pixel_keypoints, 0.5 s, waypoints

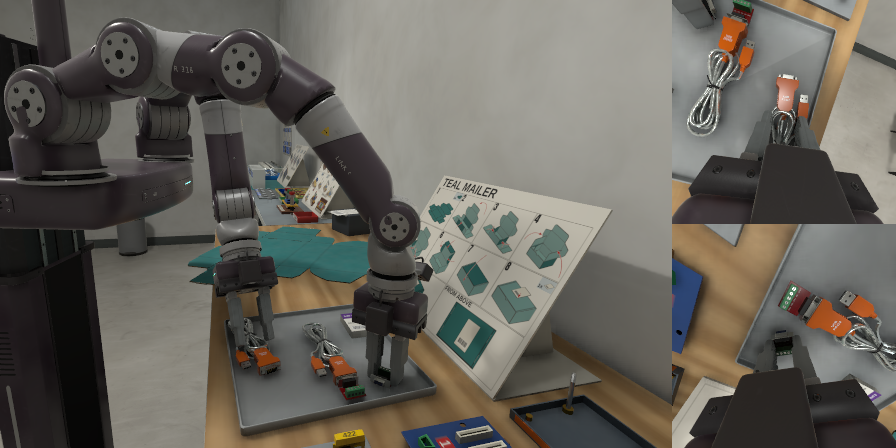R 73 214 581, -3 98 22, -86 -14 49, 25. L -131 179 638, 22 94 -27, -89 7 -45, 35. Base. Camera 355, 3 -97 -22

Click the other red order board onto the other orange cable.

R551562478559683490535677469 L414542469410657469441647466 B500500500
